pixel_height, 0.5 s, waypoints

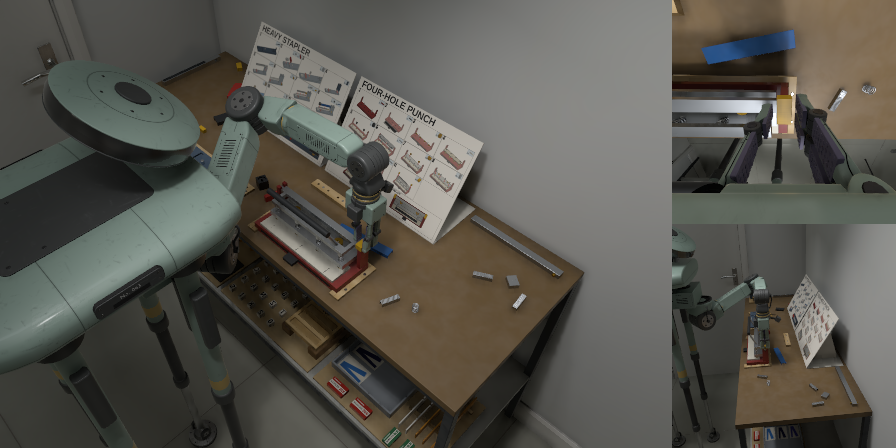R 68 1074 959, 0 100 0, 71 0 -71, 28. Base. Camera 1201, 0 73 68, 100 0 0

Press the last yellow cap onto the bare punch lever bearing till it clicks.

R363228160 B500500500
